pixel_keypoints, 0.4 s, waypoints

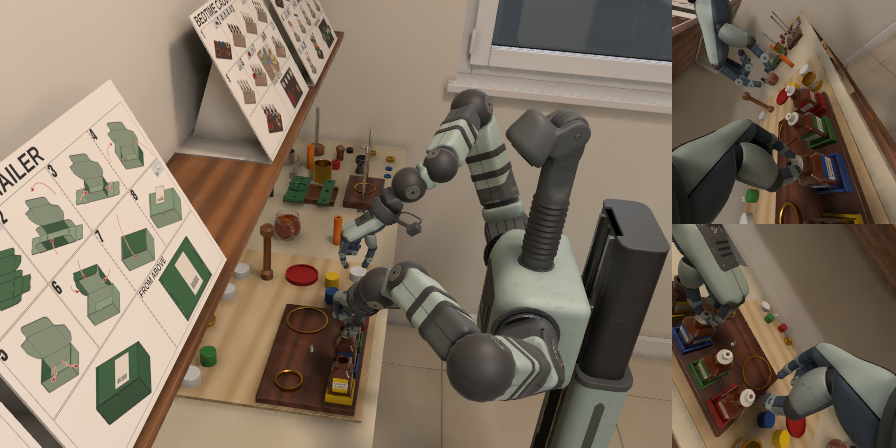R 40 82 1440, -6 86 50, -99 1 -14, 15, tips 13 20 104, 13 58 105, 5 37 62, -8 34 55. L 25 203 1347, -15 84 52, 37 54 -76, 3, tips 11 -27 104, 15 -48 106, 5 -38 53, -8 -36 47. Base. Camera 977, 6 -86 -51

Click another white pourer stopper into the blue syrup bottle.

R522482501526557501508558500t500500500i500500500m500500500r500500500 L521578498513656499509647496t502487497i501513495m500500500r500500500 B500500500
